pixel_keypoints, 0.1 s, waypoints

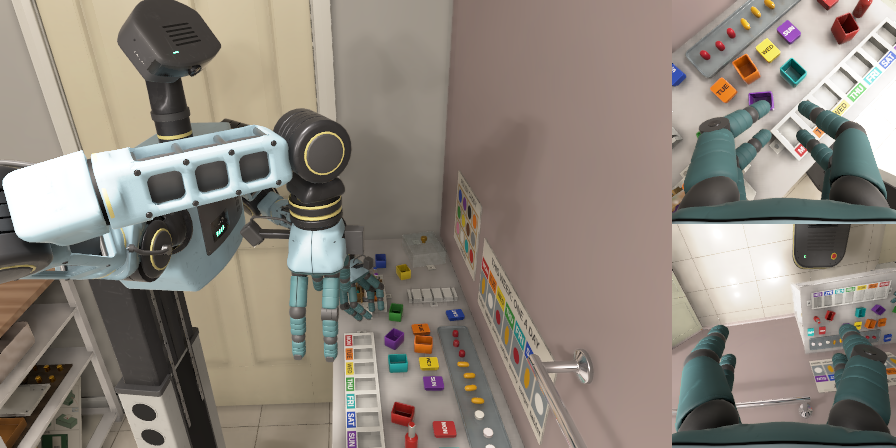R -15 112 596, 5 88 46, 14 -47 87, 112, tips 19 -66 131, 19 66 131, -19 66 131, -19 -66 131. L 81 211 1149, 44 90 2, -71 36 -61, 28, tips 18 22 131, 19 -22 131, -19 -23 131, -19 23 131. Base. Camera 831, -5 -88 -46

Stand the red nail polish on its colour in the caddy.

R481506500478684501495586501 L520594426537670426549657424t500500500i500501500m500499500r500500500 B500501500
